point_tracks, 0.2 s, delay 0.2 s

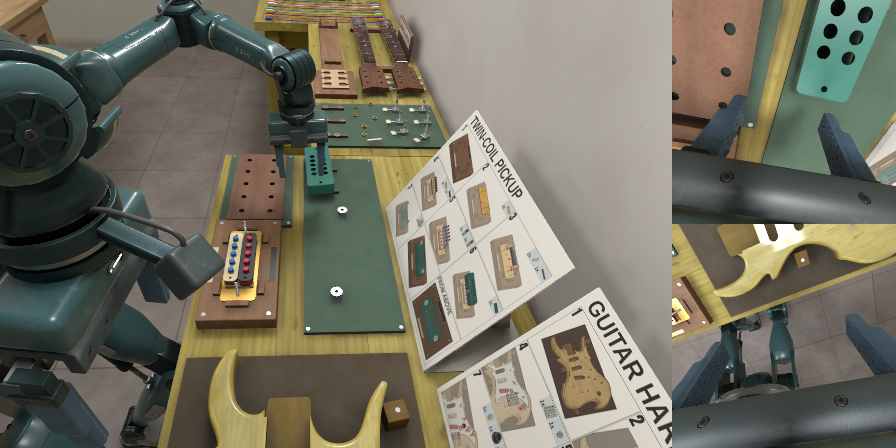R -163 99 334, -5 73 68, -7 68 -73, 110. L -72 -113 896, 1 77 64, 100 -7 6, 69. Base. Camera 1471, 5 -73 -68
0: (66.8, 242.4, 0.252)
1: (156.2, 285.3, 0.382)
2: (82.3, 438.3, 0.286)
10: (296.5, 115.4, 0.819)
11: (321.8, 167.6, 0.898)
12: (279.0, 170.1, 0.893)
base: (0.000, 0.000, 0.000)

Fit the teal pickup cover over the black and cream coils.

0: (67.1, 242.2, 0.252)
1: (156.4, 285.2, 0.381)
2: (82.5, 438.3, 0.286)
10: (311.9, 99.2, 0.890)
11: (335.3, 148.5, 0.969)
12: (295.7, 151.6, 0.964)
